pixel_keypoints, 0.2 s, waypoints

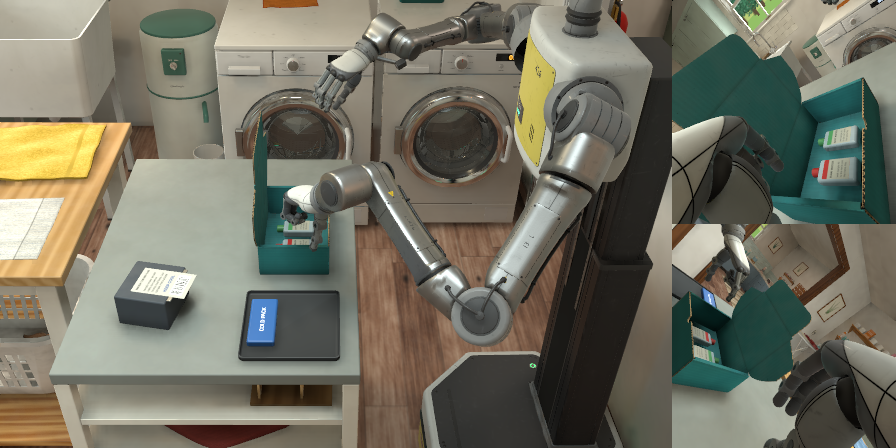R -12 -301 1902, -42 79 44, -58 14 -81, 32, tips 15 27 134, 25 75 135, 7 75 135, -11 75 131. L -69 13 1593, -17 74 66, 59 61 -53, 51, tips 11 -5 134, 16 -97 136, 7 -47 80, -11 -44 71. Base. Camera 1084, 0 -81 -59

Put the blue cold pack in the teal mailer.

R515259500501321501487322498t500500500i500500500m500500500r500501500 L468457487474534491451507488t500500500i500500500m500500500r500500499 B500500500
